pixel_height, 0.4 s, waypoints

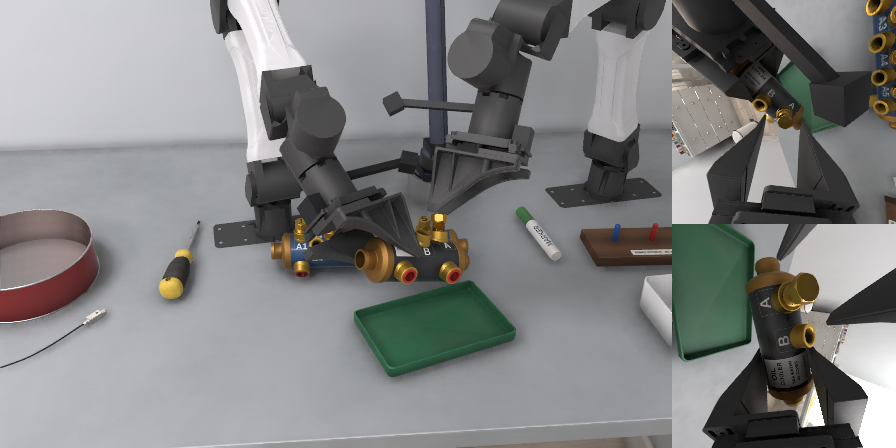R 83 499 670, 50 56 -66, 47 -82 -34, 53. L 131 457 730, -22 83 -51, 42 55 72, 45. Camera 636, 0 55 83, 100 0 0

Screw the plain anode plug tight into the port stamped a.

R402258138500500500490 L438202181489487486500
